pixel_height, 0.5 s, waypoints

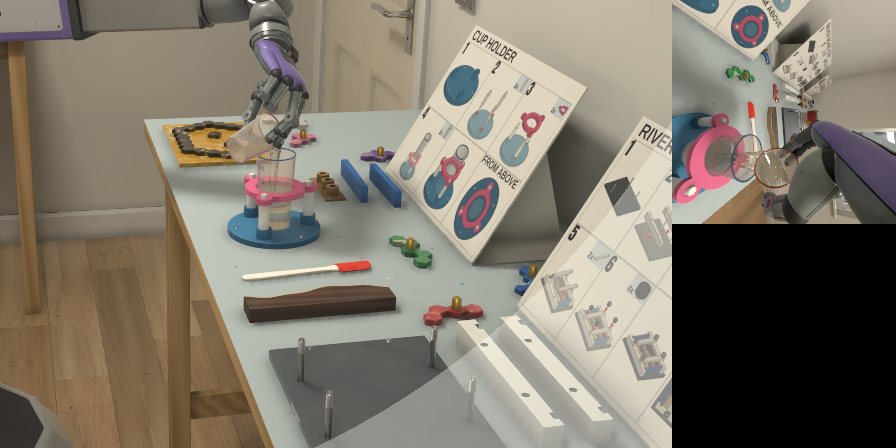R -86 494 1584, -42 80 -43, 71 0 -70, 44, tips 16 15 122, 24 76 123, 7 73 123, -8 29 64, -17 31 56. Base. Camera 659, 2 37 93, 100 -4 0

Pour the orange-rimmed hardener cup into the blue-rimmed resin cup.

R269126171468500531485t500516497i499495499m500490497r500500499l501500501
